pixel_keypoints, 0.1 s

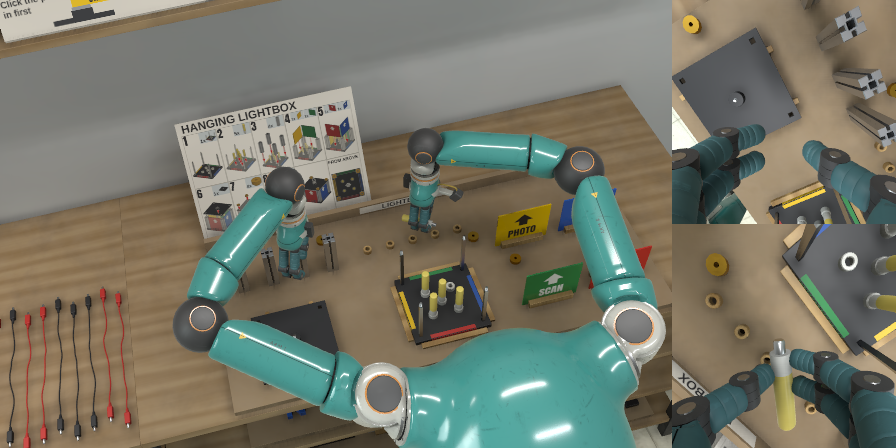R 196 -8 1811, 7 63 78, -38 74 -56, 10, tips 0 -15 145, 12 11 147, -12 12 147. L -76 79 1679, 8 63 77, 29 -75 59, 28, tips 0 23 145, 12 -22 147, -12 -22 147. Base. Camera 1549, -8 -63 -77

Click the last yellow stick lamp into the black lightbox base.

R589419478590471478586480480t500515494i500487495m500488495 L456501500466540501459571499t500500500i500500501m500500501 B500500500
